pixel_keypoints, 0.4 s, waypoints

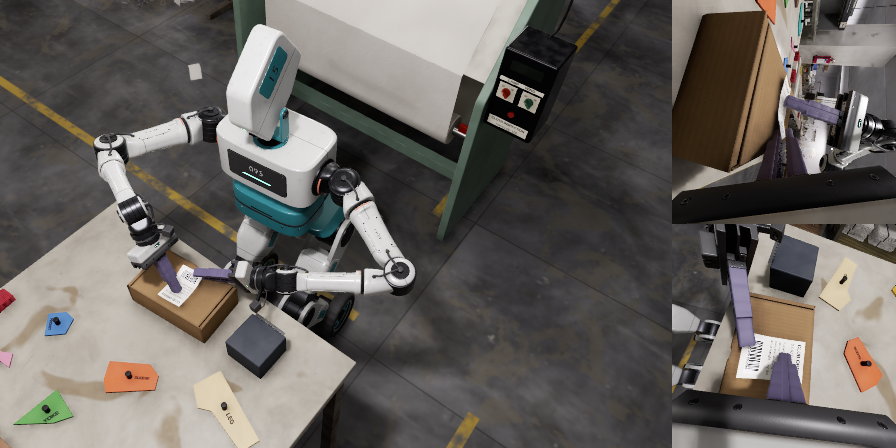R -439 174 1648, 28 81 52, -51 59 -63, 0. L -380 138 1676, -96 -5 28, -23 -44 -87, 7. Base. Camera 1513, 5 -62 -78

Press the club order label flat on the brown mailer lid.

R321544503342592503337599503 L403577500361569498367576503
